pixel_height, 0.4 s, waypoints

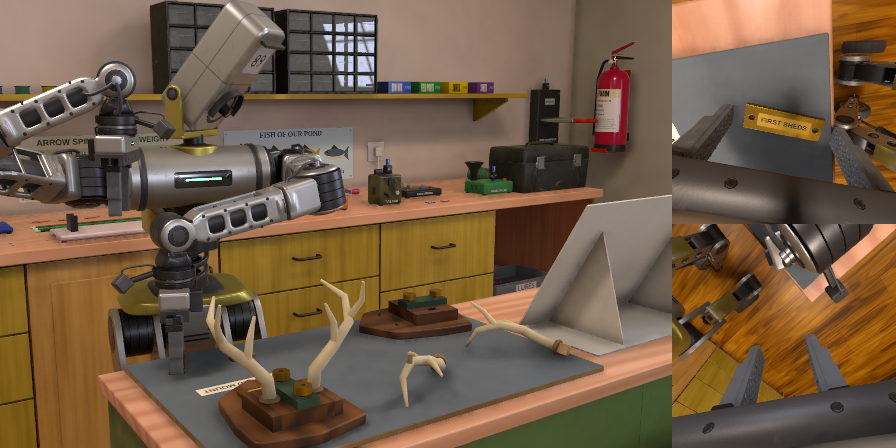R -365 184 1240, -3 100 0, 4 1 -100, 44. L -266 428 1187, 0 100 0, -19 0 98, 101. Base. Camera 456, 0 17 99, 100 0 0

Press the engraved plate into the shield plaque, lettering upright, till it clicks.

L177357023500500500500 B500500500
